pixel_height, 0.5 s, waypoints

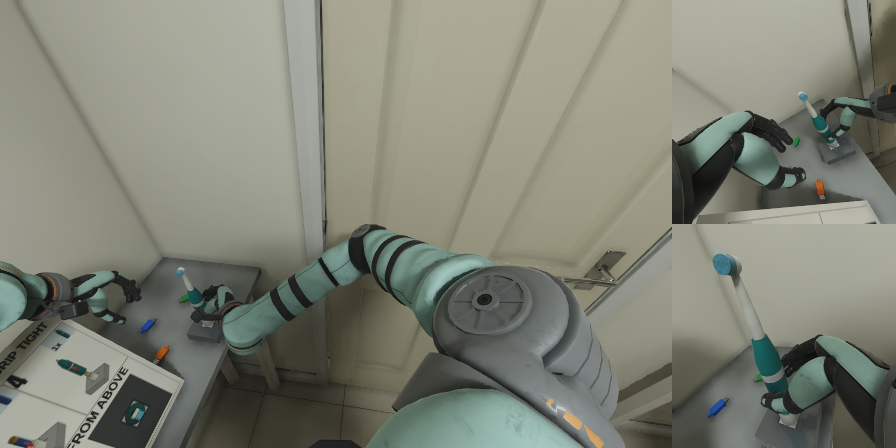R -320 574 382, -86 51 6, 7 1 100, 35, tips 13 15 105, 18 63 106, 3 63 106. L -384 444 289, 17 99 1, 11 -1 -99, 33, tips 13 -17 104, 21 -62 106, 5 -62 106. Base. Camera 678, 0 64 77, 100 -1 0

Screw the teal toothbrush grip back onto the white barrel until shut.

R199303105498411505499t500501500i500501500 L125307233500500500501t500500500 B500500500
